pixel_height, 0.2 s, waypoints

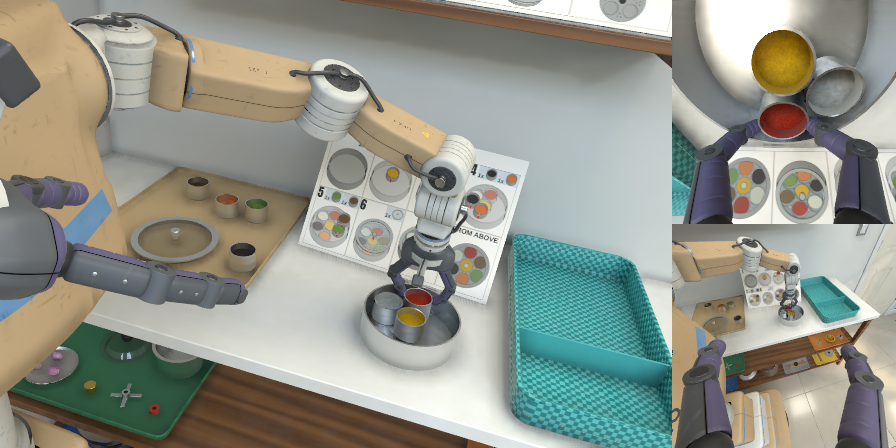R -105 202 306, 44 47 76, 84 8 -54, 126, tips 0 -74 146, 0 74 147. L 229 608 824, 8 96 26, -95 0 30, 46, tips 0 31 146, 0 -31 146. Base. Camera 659, 6 50 87, 99 -12 0

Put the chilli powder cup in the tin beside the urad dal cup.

R140238457500500500500 L417296045500500500485t500491498i500513497 B500500500
